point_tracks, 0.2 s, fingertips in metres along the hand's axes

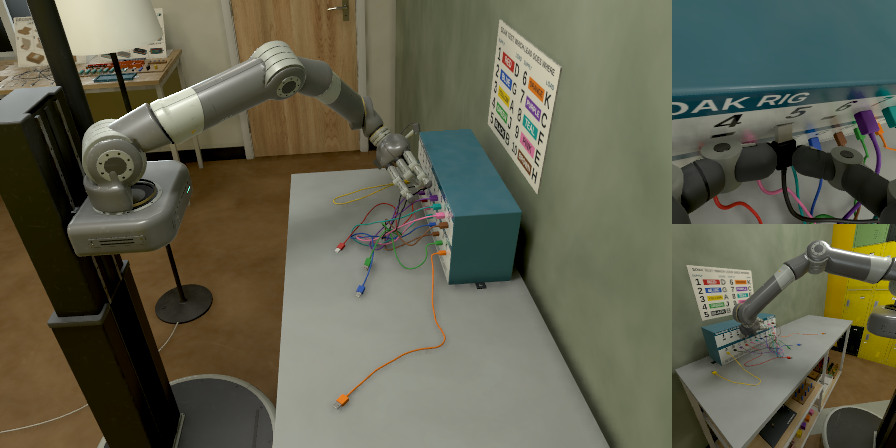R 249 -105 1486, 65 76 -7, -31 17 -93, 10, tips 0 -17 157, 30 105 171, 0 16 160, -30 106 171. Base. Camera 893, -5 -83 -55
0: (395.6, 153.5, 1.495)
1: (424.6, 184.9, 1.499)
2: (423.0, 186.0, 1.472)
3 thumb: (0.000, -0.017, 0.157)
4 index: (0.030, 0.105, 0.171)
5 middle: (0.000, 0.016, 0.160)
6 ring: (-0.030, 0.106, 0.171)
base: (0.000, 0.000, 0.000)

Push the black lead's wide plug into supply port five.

0: (395.6, 153.5, 1.495)
1: (424.3, 185.0, 1.495)
2: (423.2, 185.8, 1.476)
3 thumb: (0.000, -0.016, 0.156)
5 middle: (0.000, 0.013, 0.158)
